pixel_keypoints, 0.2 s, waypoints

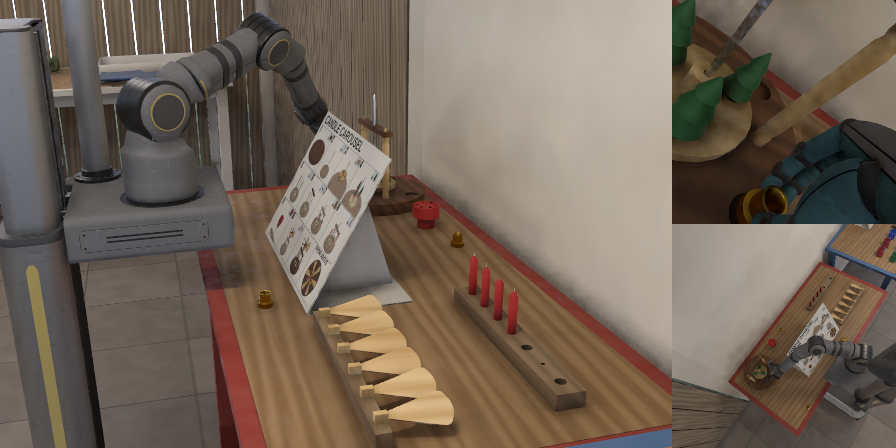R 52 -86 1826, 1 94 33, 99 4 -15, 13, tips 13 25 104, 20 51 106, 6 50 105. Base. Camera 594, -2 -94 -34

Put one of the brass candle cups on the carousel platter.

R520371500517445500526445501t502518494i498489496m499493497 B500500500
